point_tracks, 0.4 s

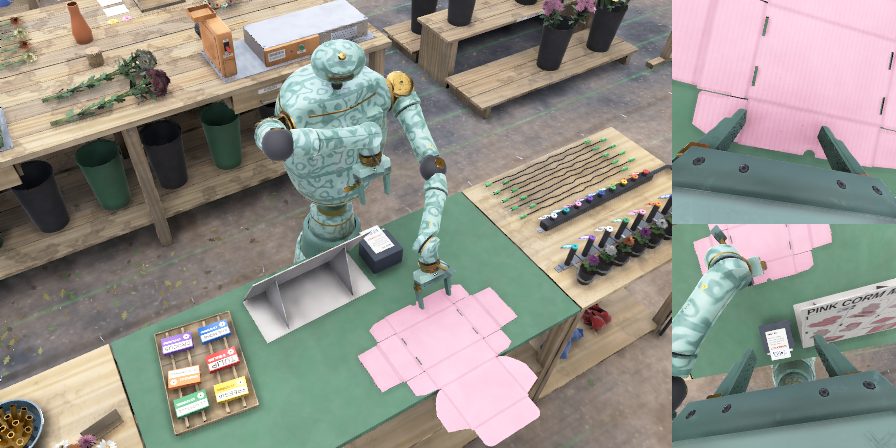R 123 -90 1827, 14 82 56, -87 37 -33, 80. L 331 249 1936, 20 88 44, -87 37 -33, 100. Base. Camera 1632, -1 -68 -73
0: (370.1, 161.0, 1.760)
1: (387.3, 188.9, 1.843)
2: (360.5, 200.1, 1.810)
10: (429.2, 267.2, 1.884)
11: (419.2, 304.9, 1.916)
12: (448.4, 290.2, 1.956)
base: (0.000, 0.000, 0.000)

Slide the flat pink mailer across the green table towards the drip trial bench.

0: (370.1, 161.1, 1.760)
1: (387.3, 189.0, 1.843)
2: (360.5, 200.2, 1.810)
10: (428.5, 273.4, 1.904)
11: (418.6, 310.6, 1.936)
12: (447.5, 296.0, 1.976)
